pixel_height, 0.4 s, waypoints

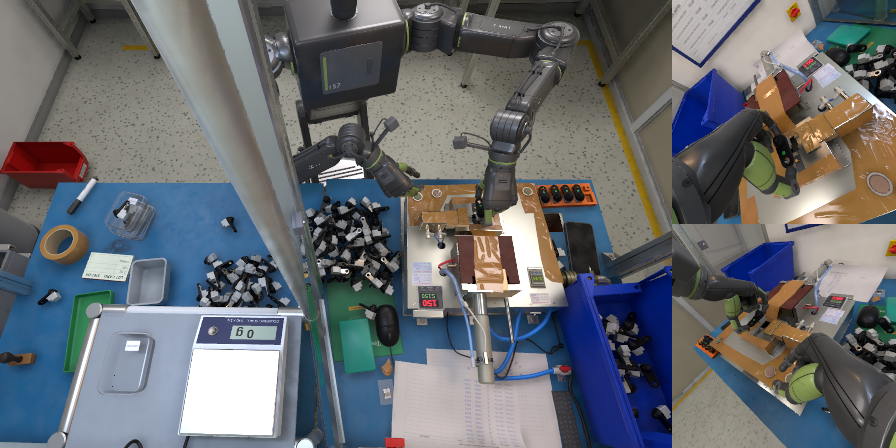R 190 860 513, 69 65 33, 32 14 -94, 6, tips 15 32 125, 15 62 125, 7 44 74, -10 40 66, -21 39 60. L 337 863 426, 0 100 3, 0 -3 100, 34, tips 17 -13 111, 15 -80 112, 7 -45 64, -10 -42 57, -22 -41 52. Base. Camera 1014, -3 91 41, 100 3 0

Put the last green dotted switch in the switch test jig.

R417179154500500500499t499500500i500500500m500500500r500500500l500500500 L477210143500500500485t501496500i500504500m500500501r500501500l501501501 B500500500
